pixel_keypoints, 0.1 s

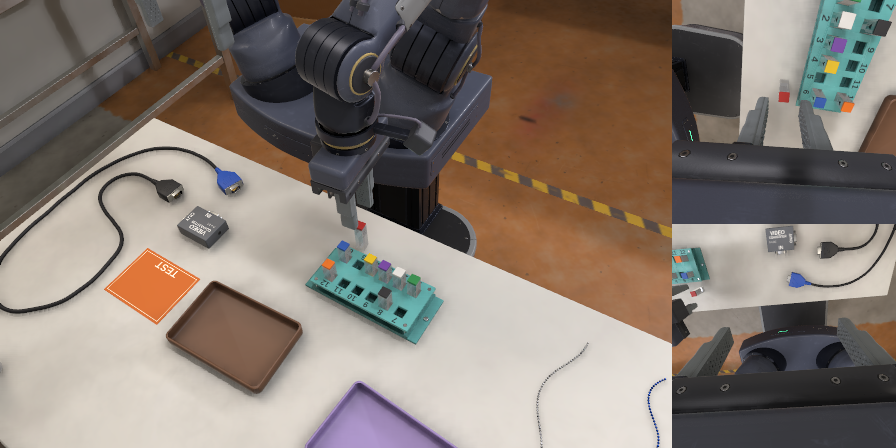R -177 -235 669, 11 64 76, -82 -38 44, 110. L 28 -20 735, 11 64 76, -49 70 -52, 32. Camera 628, -11 -64 -76

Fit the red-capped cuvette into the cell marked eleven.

R315096500391222500314185500 L514389521513509519531470518
